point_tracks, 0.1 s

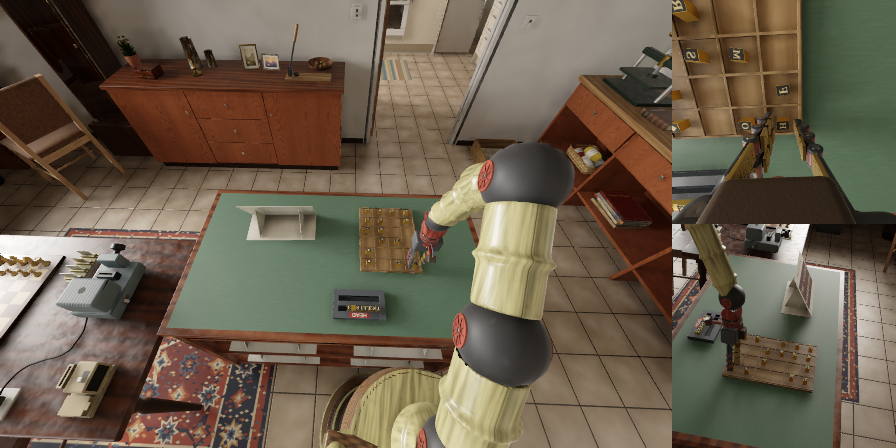R 314 149 1001, 0 60 80, 100 4 -3, 32. Base. Camera 941, 0 -59 -81
0: (423.3, 244.6, 0.905)
1: (408.2, 260.5, 1.001)
2: (421.4, 261.0, 1.000)
base: (0.000, 0.000, 0.000)

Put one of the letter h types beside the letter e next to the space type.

0: (423.3, 244.6, 0.904)
1: (410.3, 260.6, 1.001)
2: (419.2, 260.9, 1.000)
